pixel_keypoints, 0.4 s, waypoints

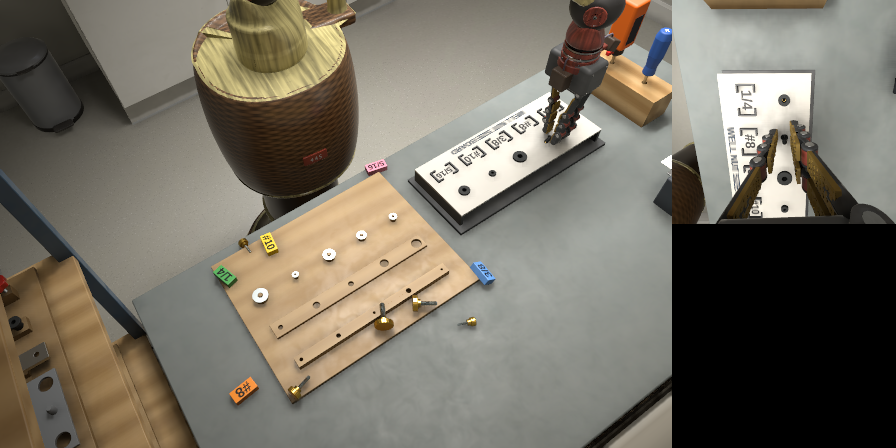R 443 -194 1093, 9 58 81, 57 64 -52, 19. Base. Camera 891, -9 -57 -81

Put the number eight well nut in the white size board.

R731291506708352505723368505 B500500500
